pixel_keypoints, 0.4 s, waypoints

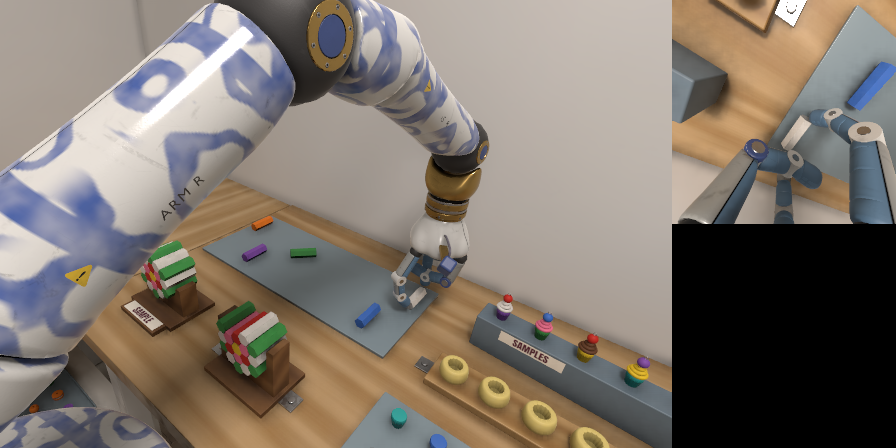R 151 115 641, -6 88 47, -79 -33 52, 57, tips 0 28 102, 35 20 146, -35 20 147. Base. Camera 1252, 7 -87 -48

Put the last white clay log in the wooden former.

R602517506610624508568595507t500500500i500500500m500500501 B500500500
